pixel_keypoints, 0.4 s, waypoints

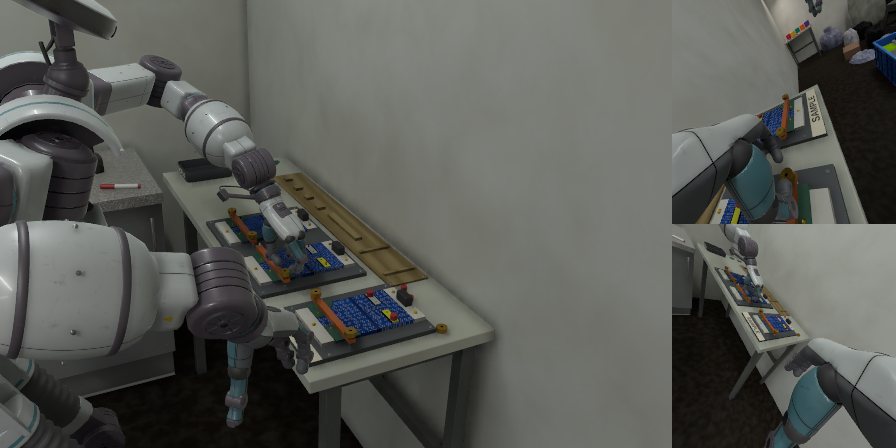R -101 234 982, -2 90 43, 51 -36 78, 119, tips 21 -14 152, 30 130 154, 6 130 155. L -117 106 1615, 4 92 40, -73 -25 64, 16, tips 25 -33 133, 26 -84 135, 9 -55 93. Base. Camera 824, 2 -91 -42

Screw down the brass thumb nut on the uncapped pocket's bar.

R427635500t500500500i500500500m500500500 L445498496440560500451563510t500500500i500500500m500500500 B500500500
